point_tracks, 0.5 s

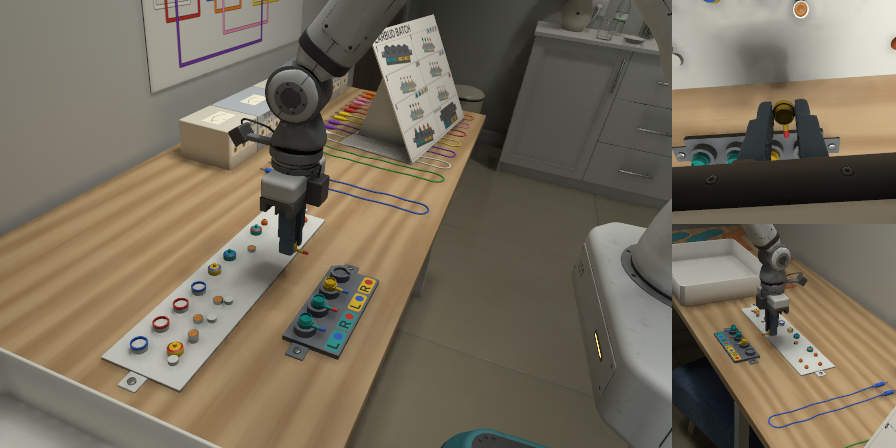R -66 25 719, -10 85 52, 35 -46 81, 18. Base. Camera 464, 10 -85 -52
0: (294.4, 165.6, 0.656)
1: (284.1, 246.8, 0.704)
2: (295.3, 233.9, 0.735)
base: (0.000, 0.000, 0.000)

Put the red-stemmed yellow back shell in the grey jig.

0: (350.5, 178.6, 0.657)
1: (337.0, 258.1, 0.707)
2: (345.5, 246.0, 0.735)
